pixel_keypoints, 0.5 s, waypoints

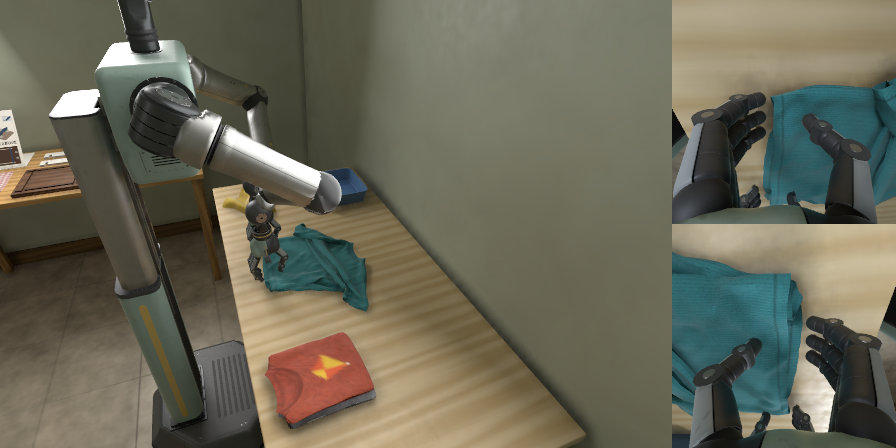R -219 154 1282, 5 81 58, -94 24 -25, 51, tips 0 -35 145, 23 33 146, 0 33 147, -23 34 146. L -262 58 1428, 5 81 58, 96 -20 20, 42, tips 0 31 145, 23 -29 146, 0 -29 147, -23 -29 146. Base. Camera 897, 0 -82 -57

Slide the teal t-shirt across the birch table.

R429535510446572511422581509t500500500i500500500m500500500r500500500 L423489507436526507422530508t500500500i500500500m500500500r500500500 B500500500
